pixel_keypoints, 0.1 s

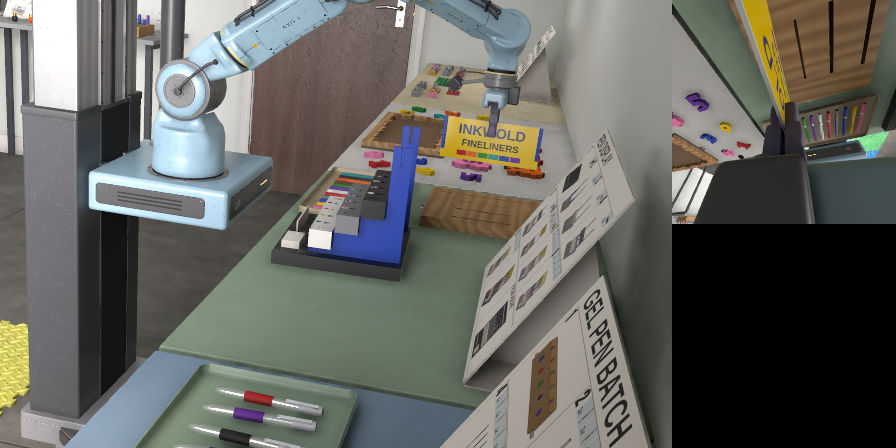R 320 -190 1701, -10 96 27, -28 24 -93, 2. Base. Camera 494, 9 -94 -31

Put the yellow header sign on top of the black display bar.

R659241471651331471649332474 B500500500
